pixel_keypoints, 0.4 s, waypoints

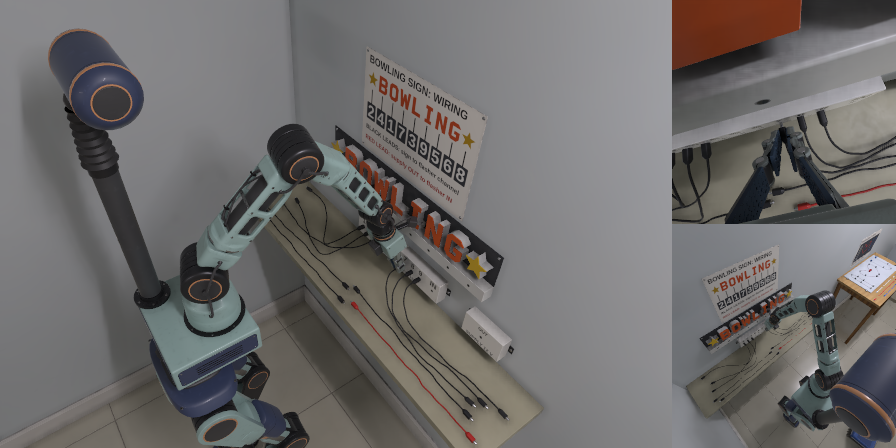R 183 121 1482, 29 55 78, 55 57 -61, 11. Base. Camera 1205, 1 -73 -68

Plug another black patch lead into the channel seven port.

R556525505562552502566559507
